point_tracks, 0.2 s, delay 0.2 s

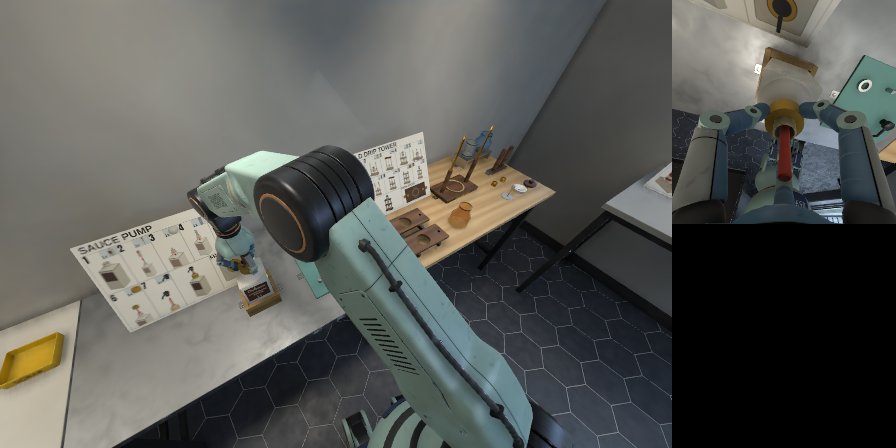R -260 117 706, 1 68 73, 95 -24 21, 39, tips 0 -27 146, 24 14 145, -24 14 146. Base. Camera 795, 0 -67 -74
0: (231.7, 236.9, 0.618)
1: (234.3, 266.3, 0.700)
2: (255.2, 260.8, 0.712)
3: (0.000, -0.027, 0.146)
4: (0.024, 0.014, 0.145)
5: (-0.024, 0.014, 0.146)
base: (0.000, 0.000, 0.000)

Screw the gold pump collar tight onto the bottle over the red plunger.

0: (231.6, 237.1, 0.618)
1: (238.9, 260.9, 0.712)
2: (251.1, 266.2, 0.700)
3: (0.000, -0.011, 0.139)
4: (0.006, 0.004, 0.137)
5: (-0.007, 0.001, 0.138)
